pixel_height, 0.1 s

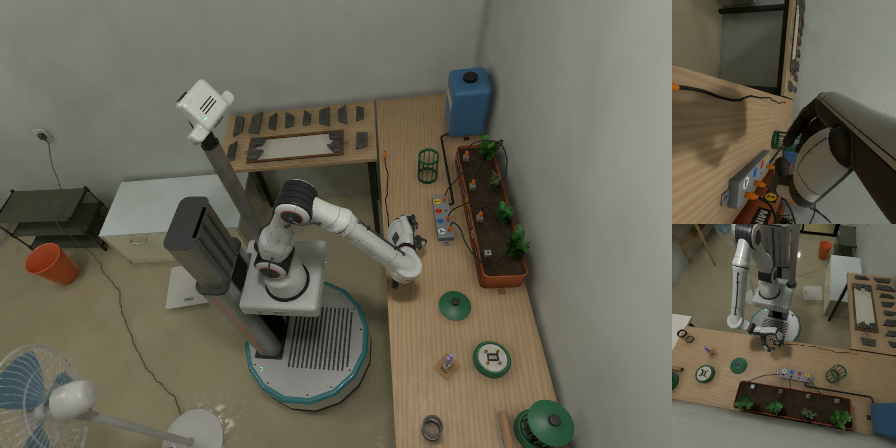R 119 1279 826, 60 61 51, -61 -6 79, 9, tips 24 45 154, 25 89 156, 9 62 105, -14 57 94, -30 55 84. Base. Camera 1402, -12 81 57, 99 14 0

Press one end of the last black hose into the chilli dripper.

R410237114482480512499t501499500i500499500m500500500r500500500l500500500 B500500500
